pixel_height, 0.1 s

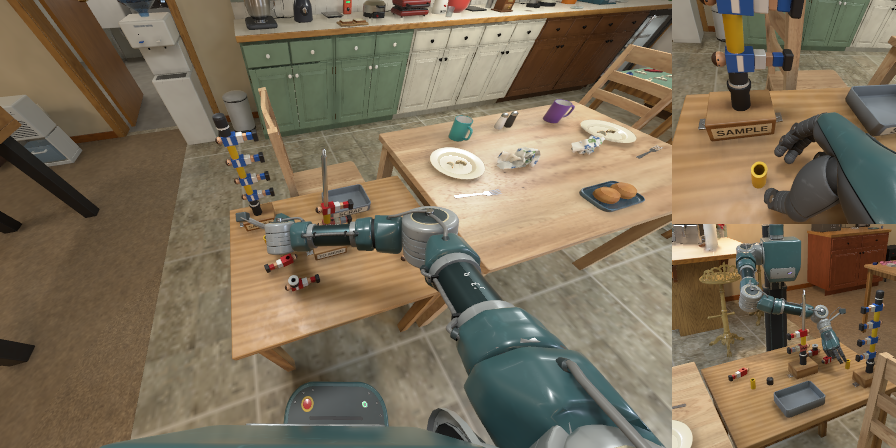R -205 597 427, -45 89 10, 24 1 97, 36, tips 15 20 125, 24 71 125, 7 71 125, -10 42 61, -22 40 56. Base. Head 0 51. Camera 654, 0 78 62, 100 0 0

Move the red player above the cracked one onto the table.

R276232097500495499513t500495500i500508500m500507500r500500502l500500502 B500500500 E500500
